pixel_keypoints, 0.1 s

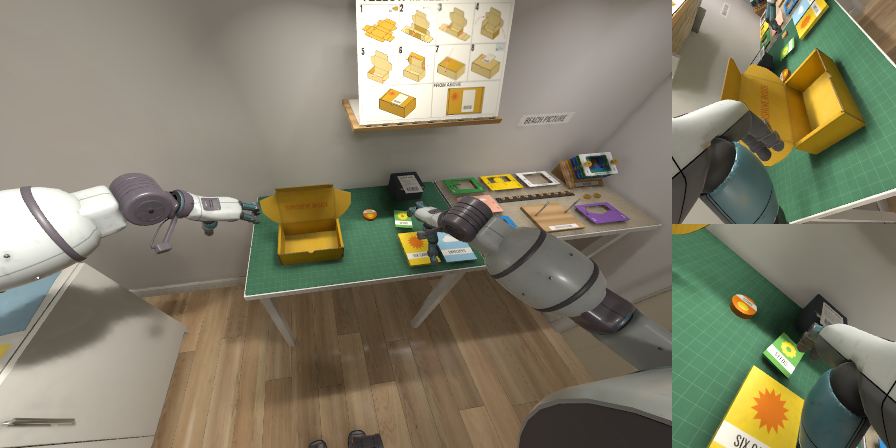R 292 49 769, 11 64 76, -12 -75 65, 119, tips 21 -44 131, 29 159 132, 5 159 133. L -312 1 683, -16 31 94, -91 31 -26, 116, tips 21 12 152, 30 -125 154, 6 -123 155. Base. Head -9 49. Camera 687, 0 -66 -75

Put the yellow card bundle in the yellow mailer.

R590489512t500510509i500490509m500490509 L385478500377509504417490497t500491501i500510500m500511500 B500500500 E500500
